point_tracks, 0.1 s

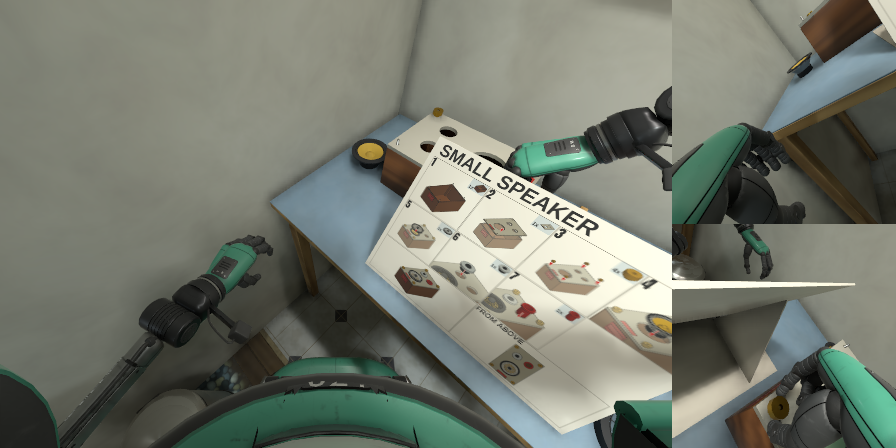R 330 -45 478, 1 56 83, -95 -24 18, 16, tips 13 24 124, 19 66 126, 7 45 70, -10 42 62, -22 41 56. L -172 94 581, 15 19 97, -34 93 -13, 46, tips 15 -17 124, 21 -77 125, 4 -77 125, -13 -77 121, -27 -79 109. Base. Head 0 50. Camera 527, -1 -56 -83
0: (552.4, 149.1, 0.378)
1: (518.3, 201.7, 0.474)
2: (497.8, 197.5, 0.481)
3: (0.013, 0.024, 0.124)
4: (0.019, 0.066, 0.126)
5: (0.007, 0.045, 0.070)
6: (-0.010, 0.042, 0.062)
7: (-0.022, 0.041, 0.056)
10: (232.2, 261.3, 0.464)
11: (255.3, 276.9, 0.577)
12: (266.0, 250.0, 0.585)
13: (0.015, -0.017, 0.124)
14: (0.021, -0.077, 0.125)
15: (0.004, -0.077, 0.125)
16: (-0.013, -0.077, 0.121)
17: (-0.027, -0.079, 0.109)
base: (0.000, 0.000, 0.000)
head: (-0.002, 0.872)

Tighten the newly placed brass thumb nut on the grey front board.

0: (551.4, 149.5, 0.379)
1: (515.4, 201.5, 0.476)
2: (499.3, 198.2, 0.481)
3: (-0.001, 0.030, 0.124)
4: (0.031, 0.060, 0.126)
5: (0.007, 0.045, 0.069)
7: (-0.021, 0.041, 0.055)
10: (232.3, 261.4, 0.464)
11: (255.4, 277.0, 0.577)
12: (266.1, 250.0, 0.585)
14: (0.021, -0.078, 0.126)
15: (0.004, -0.078, 0.125)
17: (-0.028, -0.079, 0.109)
